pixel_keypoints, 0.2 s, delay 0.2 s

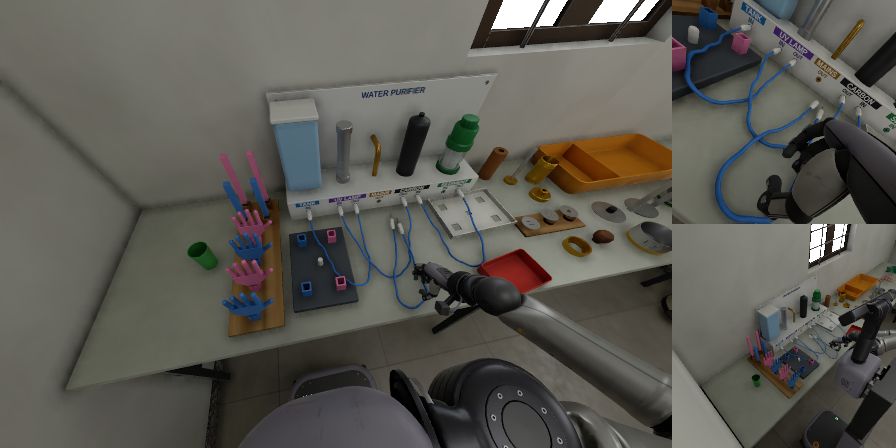R 215 165 593, -29 62 73, -17 -78 60, 14, tips 14 21 90, 14 58 92, 6 36 62, -8 34 55. Base. Head -11 53. Camera 624, 0 -60 -80

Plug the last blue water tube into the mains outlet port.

R609558500585609483575573516t501473514i499527513m500500500r500500500 B500500500
